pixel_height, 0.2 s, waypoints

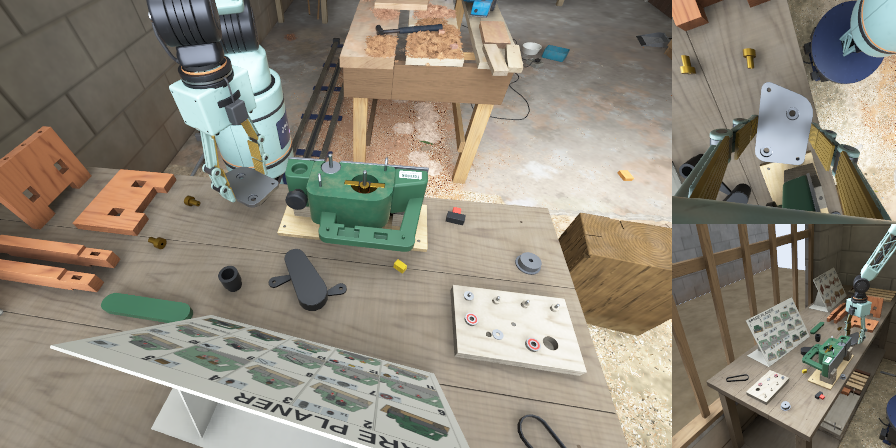R -235 501 557, 0 100 -1, 57 1 82, 94. Camera 582, -3 77 64, 100 4 0

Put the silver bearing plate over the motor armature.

R241164125501533500491
